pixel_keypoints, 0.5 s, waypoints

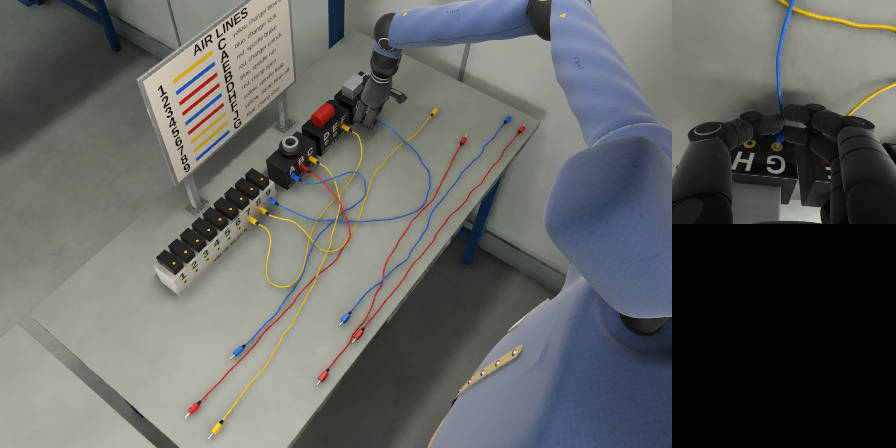R 103 -313 1822, -11 49 87, -53 71 -47, 0, tips 0 -12 158, 15 7 159, -15 10 160. Base. Camera 2230, 0 -56 -83

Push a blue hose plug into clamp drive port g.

R538302503533339502529345502t500504498i500499499m500496498 B500500500
